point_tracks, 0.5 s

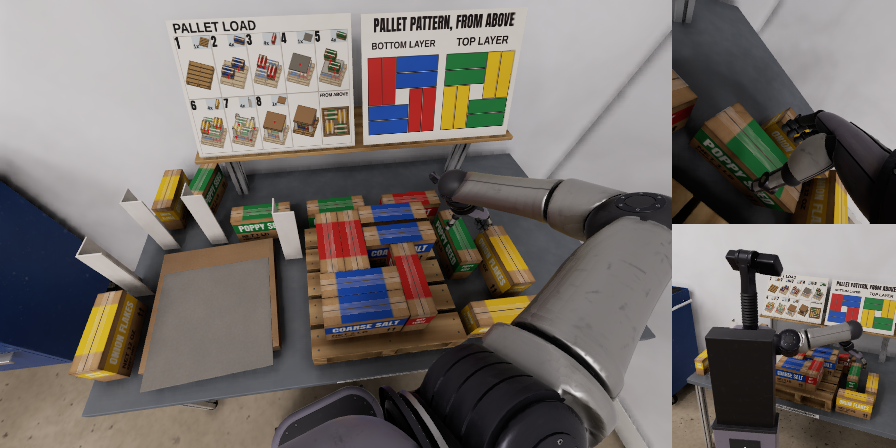R 346 4 733, -1 61 80, 99 -11 9, 75, tips 13 -5 104, 18 83 105, 4 82 106, -11 82 102. Base. Head -23 53. Camera 729, 0 -60 -80
0: (481.9, 194.0, 0.638)
1: (445.8, 226.3, 0.729)
2: (478.6, 222.5, 0.738)
3: (0.013, -0.005, 0.104)
4: (0.018, 0.083, 0.105)
5: (0.004, 0.082, 0.106)
6: (-0.011, 0.082, 0.102)
base: (0.000, 0.000, 0.000)
head: (-0.401, 0.921)

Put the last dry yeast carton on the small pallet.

0: (465.0, 168.4, 0.668)
1: (437.5, 208.7, 0.745)
2: (458.7, 193.5, 0.781)
3: (0.013, -0.004, 0.104)
5: (0.004, 0.083, 0.105)
6: (-0.011, 0.083, 0.102)
